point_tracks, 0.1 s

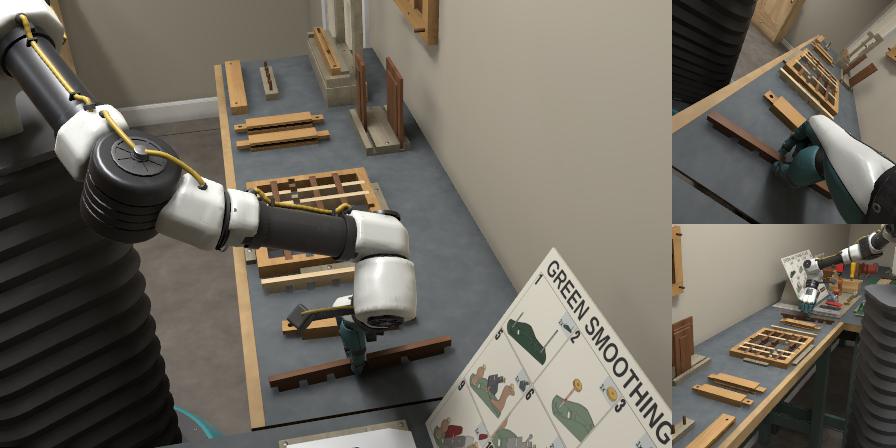R 26 193 1110, 5 83 55, -26 -52 81, 1, tips 15 35 125, 16 59 126, 6 44 74, -10 41 66, -22 39 60. Base. Camera 797, -5 -83 -55
0: (349.8, 292.0, 1.044)
1: (355.3, 362.9, 1.101)
2: (351.0, 353.0, 1.118)
3: (0.015, 0.035, 0.125)
4: (0.016, 0.059, 0.126)
5: (0.006, 0.044, 0.074)
6: (-0.010, 0.041, 0.066)
7: (-0.022, 0.039, 0.060)
base: (0.000, 0.000, 0.000)

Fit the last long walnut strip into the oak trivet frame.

0: (350.0, 291.5, 1.043)
1: (355.4, 362.1, 1.101)
2: (351.4, 352.9, 1.117)
3: (0.016, 0.048, 0.120)
4: (0.018, 0.046, 0.121)
5: (0.006, 0.043, 0.071)
6: (-0.010, 0.041, 0.063)
7: (-0.021, 0.039, 0.057)
